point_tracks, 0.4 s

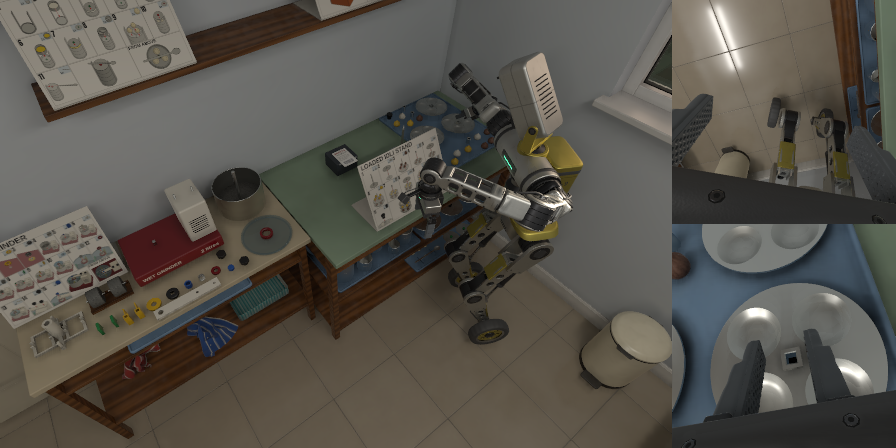R 657 -572 2137, -39 2 92, 82 -45 36, 33. L 278 -13 1293, 3 64 76, -12 -76 64, 110. Base. Camera 2154, -3 -64 -76
0: (475.8, 107.9, 2.026)
1: (456.2, 116.1, 2.127)
2: (463.3, 112.6, 2.146)
10: (427.7, 192.6, 1.202)
11: (417.0, 204.2, 1.335)
12: (427.6, 234.8, 1.251)
base: (0.000, 0.000, 0.000)

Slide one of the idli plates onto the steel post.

0: (475.0, 110.0, 2.036)
1: (455.5, 118.1, 2.138)
2: (462.7, 114.5, 2.156)
10: (427.6, 192.6, 1.202)
11: (417.0, 204.3, 1.335)
12: (427.6, 234.9, 1.252)
